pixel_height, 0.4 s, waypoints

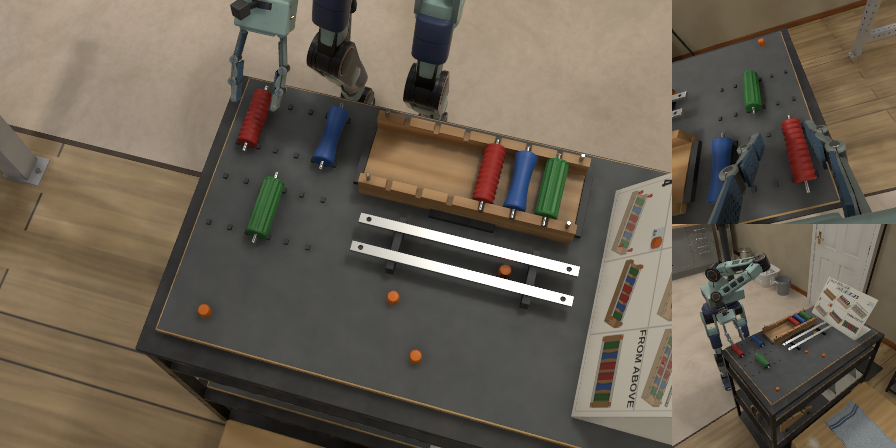R -224 1364 794, -20 73 -65, -96 0 29, 62. Camera 1485, -5 93 37, 100 6 0

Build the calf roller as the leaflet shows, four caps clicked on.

R252098097500500500500
